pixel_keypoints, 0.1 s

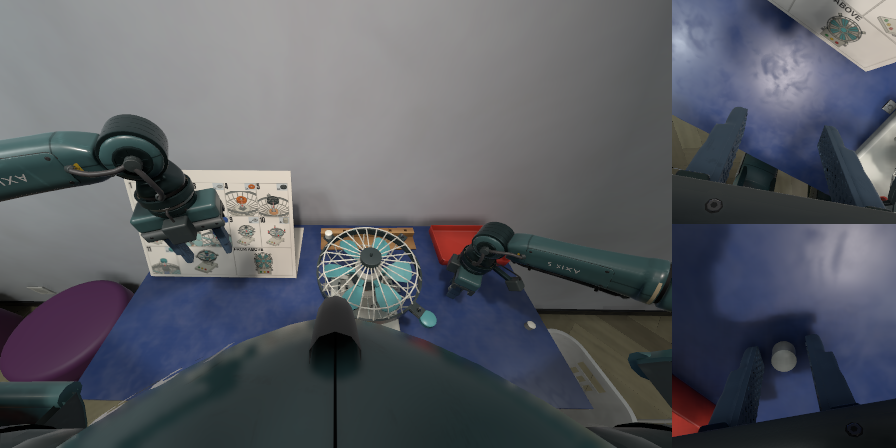R 322 175 614, 0 68 74, -51 63 -58, 35. L -241 50 422, 0 68 74, 94 -24 22, 57. Base. Head 0 48. Camera 1387, 0 -67 -74

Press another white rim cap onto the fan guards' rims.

R635559501617590485614598517 L339467500 B500500500
